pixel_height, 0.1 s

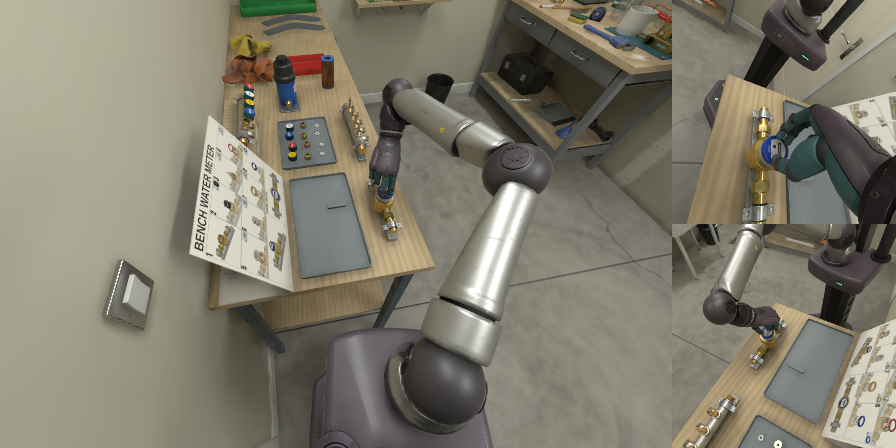R 145 574 526, 0 100 -2, -21 -2 -98, 22, tips 15 29 123, 23 67 125, 6 66 125, -10 41 61, -21 40 55. Camera 688, 0 82 57, 100 0 0

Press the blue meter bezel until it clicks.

R388181147500500500545t500474501i500524500m500526501r500499505l500499504
